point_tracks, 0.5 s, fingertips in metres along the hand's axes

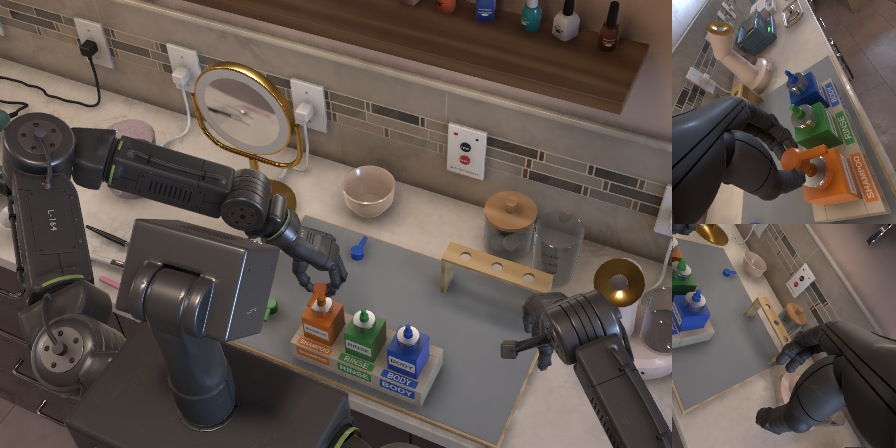R 268 159 1251, 6 66 75, -5 -75 66, 46, tips 12 10 104, 20 68 105, 5 69 106, -8 34 55, -18 33 50. L -24 98 1469, 7 67 74, -99 -7 15, 16, tips 13 -24 104, 20 -53 105, 6 -52 105, -8 -36 47, -19 -35 43. Base. Camera 2192, -6 -66 -75
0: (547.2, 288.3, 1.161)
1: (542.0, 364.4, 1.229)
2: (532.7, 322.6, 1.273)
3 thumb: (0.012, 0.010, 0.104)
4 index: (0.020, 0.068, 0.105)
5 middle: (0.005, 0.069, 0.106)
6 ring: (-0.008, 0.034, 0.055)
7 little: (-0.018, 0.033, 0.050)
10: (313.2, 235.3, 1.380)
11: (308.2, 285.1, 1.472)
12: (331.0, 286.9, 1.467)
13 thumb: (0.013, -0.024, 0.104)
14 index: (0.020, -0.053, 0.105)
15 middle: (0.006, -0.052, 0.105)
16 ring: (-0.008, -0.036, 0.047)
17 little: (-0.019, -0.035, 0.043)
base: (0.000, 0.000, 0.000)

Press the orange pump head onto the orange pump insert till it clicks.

0: (547.2, 288.4, 1.161)
1: (542.0, 364.3, 1.229)
2: (532.6, 322.7, 1.273)
4 index: (0.020, 0.069, 0.105)
10: (313.8, 241.7, 1.390)
11: (313.4, 291.2, 1.480)
12: (326.7, 292.3, 1.477)
13 thumb: (0.016, -0.052, 0.092)
14 index: (0.017, -0.037, 0.099)
15 middle: (0.005, -0.038, 0.098)
17 little: (-0.018, -0.035, 0.043)
